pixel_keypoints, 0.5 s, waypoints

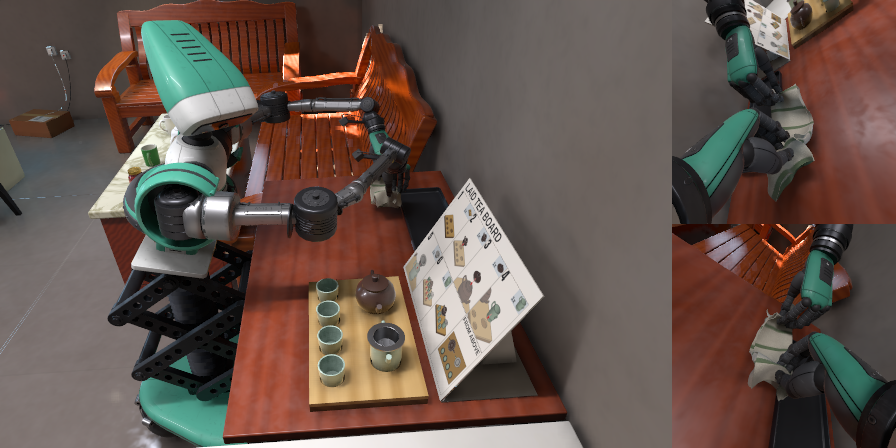R 164 -94 1426, 4 81 58, 15 -58 80, 0, tips 18 45 122, 22 61 126, 5 60 125, -12 55 122, -28 56 109. L 143 -162 1537, 4 84 55, -37 -50 79, 0, tips 17 -42 123, 23 -58 126, 4 -56 126, -13 -51 122, -27 -51 109. Base. Camera 803, -4 -84 -55

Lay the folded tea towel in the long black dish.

R577435458588487456589484451t501519491i498484494m500491496r500499499l500500500 L567406454576450458579454457t501477489i497518493m500508496r500502499l500500500 B500500500
